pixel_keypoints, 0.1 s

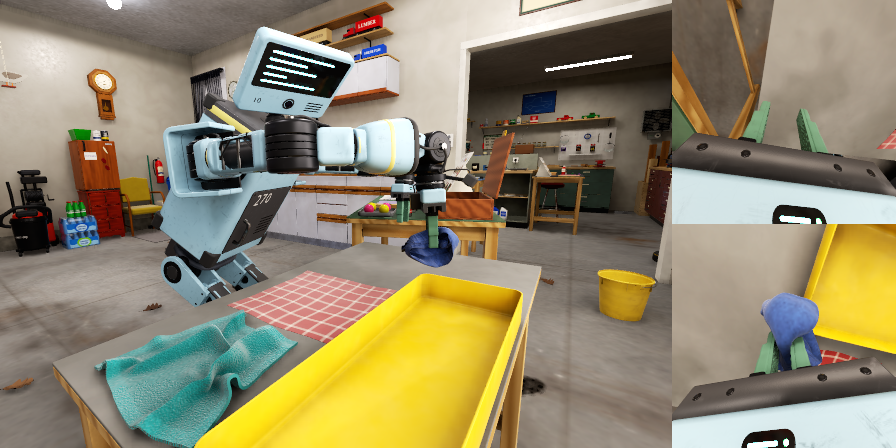R 221 40 732, 8 99 13, -15 15 -98, 16. L 235 -19 1125, -3 99 11, -58 8 -81, 39. Base. Camera 302, -2 -98 -18

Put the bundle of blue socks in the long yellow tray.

R603451415609534408607538417 L567440500
